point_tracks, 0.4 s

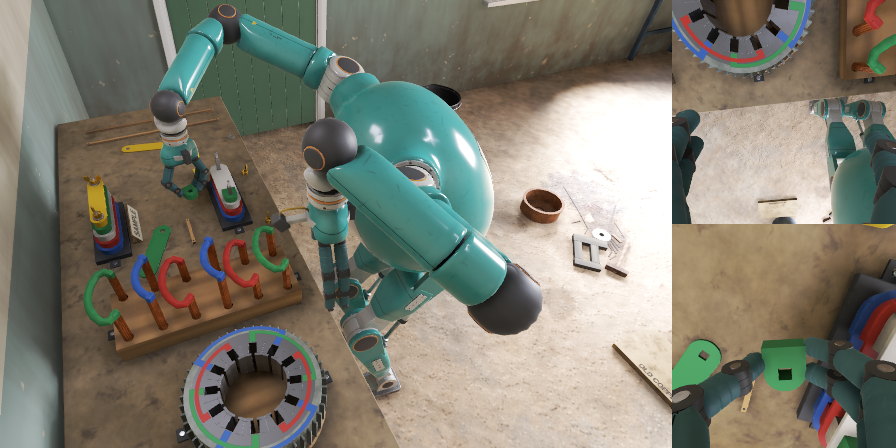R -382 -93 1179, -3 72 69, 73 -46 51, 28, tips 0 -23 145, 12 23 147, -12 23 146. L -16 67 753, -3 71 70, -25 -68 69, 126, tips 0 75 145, 12 -74 147, -12 -74 147. Base. Camera 846, 3 -71 -70
0: (177.2, 148.3, 1.096)
1: (178.5, 191.0, 1.167)
2: (195.2, 183.1, 1.191)
3: (0.000, -0.023, 0.145)
4: (0.012, 0.023, 0.147)
5: (-0.012, 0.023, 0.146)
10: (326.6, 210.3, 0.669)
11: (315.5, 232.8, 0.803)
12: (336.1, 299.3, 0.702)
13: (0.000, 0.075, 0.145)
14: (0.012, -0.074, 0.147)
15: (-0.012, -0.074, 0.147)
base: (0.000, 0.000, 0.000)

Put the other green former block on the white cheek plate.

0: (179.3, 135.2, 1.089)
1: (186.8, 179.1, 1.161)
2: (191.3, 171.1, 1.185)
3: (0.000, -0.007, 0.139)
4: (0.012, 0.010, 0.143)
5: (-0.012, 0.010, 0.142)
10: (326.4, 210.2, 0.669)
11: (315.4, 232.7, 0.803)
12: (336.0, 299.2, 0.702)
